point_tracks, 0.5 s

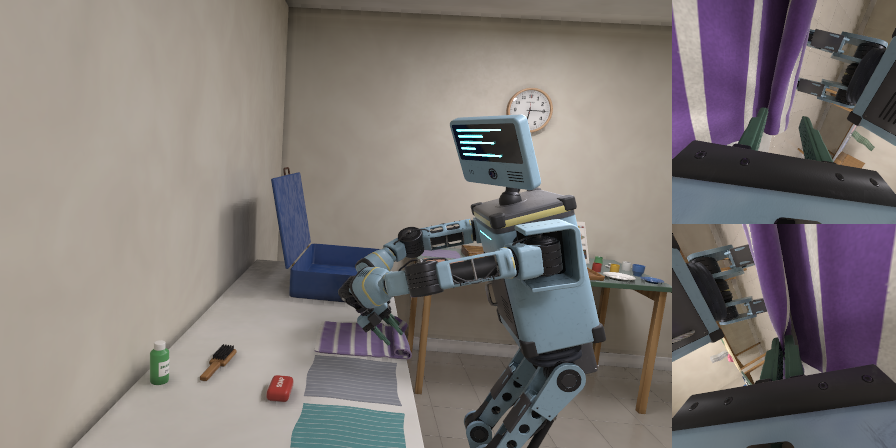R 218 370 1764, 74 67 4, -67 72 17, 5. L 190 374 1585, 66 75 7, 75 -65 -16, 45. Base. Camera 662, 6 -99 -16
0: (370.1, 301.3, 1.759)
1: (396.3, 320.5, 1.762)
2: (391.6, 325.2, 1.766)
10: (368.5, 308.9, 1.577)
11: (399.7, 329.4, 1.580)
12: (384.8, 341.2, 1.591)
base: (0.000, 0.000, 0.000)

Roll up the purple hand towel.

0: (370.1, 301.4, 1.760)
1: (395.9, 321.0, 1.762)
2: (392.2, 324.8, 1.765)
10: (373.0, 298.9, 1.570)
11: (396.8, 327.0, 1.580)
12: (378.9, 334.3, 1.588)
